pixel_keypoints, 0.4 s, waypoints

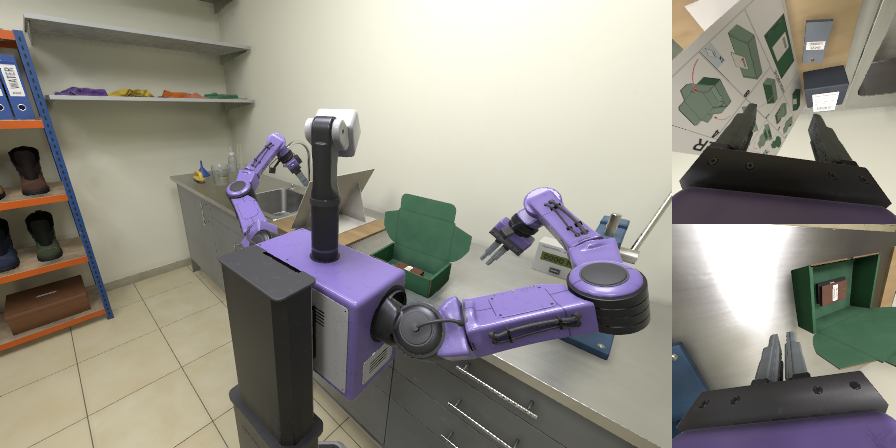R 447 100 883, -35 69 63, -64 -67 37, 10. L -151 -205 1397, 50 67 55, -34 -43 84, 72. Base. Camera 579, 2 -93 -37

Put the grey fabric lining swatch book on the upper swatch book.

R679508499655556498645543502 L445439565454463561461471568
